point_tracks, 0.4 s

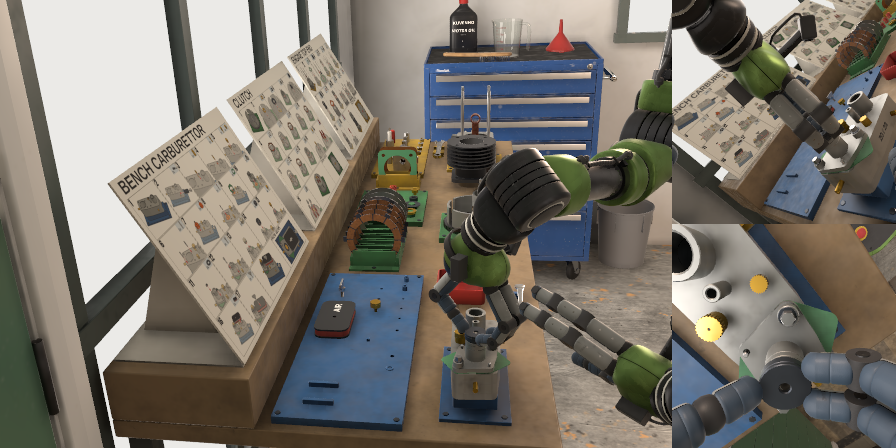R 187 153 976, 6 93 36, 71 22 -67, 21, tips 0 -20 129, 12 18 131, -12 18 131. L 261 127 842, -57 -33 75, 55 53 64, 126, tips 0 75 145, 12 -74 147, -12 -74 147. Base. Camera 608, -6 -93 -37
0: (475.1, 255.0, 0.932)
1: (461.8, 331.9, 0.990)
2: (487.3, 341.7, 0.962)
3: (0.000, -0.020, 0.129)
4: (0.012, 0.018, 0.131)
5: (-0.012, 0.018, 0.131)
10: (654.0, 384.5, 0.751)
11: (581.7, 358.9, 0.889)
12: (537.6, 303.8, 0.795)
13: (0.000, 0.075, 0.145)
14: (0.012, -0.074, 0.147)
15: (-0.012, -0.074, 0.147)
base: (0.000, 0.000, 0.000)

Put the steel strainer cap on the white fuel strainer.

0: (475.1, 254.9, 0.932)
1: (460.3, 331.2, 0.991)
2: (488.8, 342.2, 0.960)
3: (0.000, -0.023, 0.129)
4: (0.012, 0.021, 0.131)
5: (-0.012, 0.021, 0.131)
10: (654.0, 384.5, 0.751)
11: (581.7, 358.8, 0.889)
12: (537.6, 303.8, 0.795)
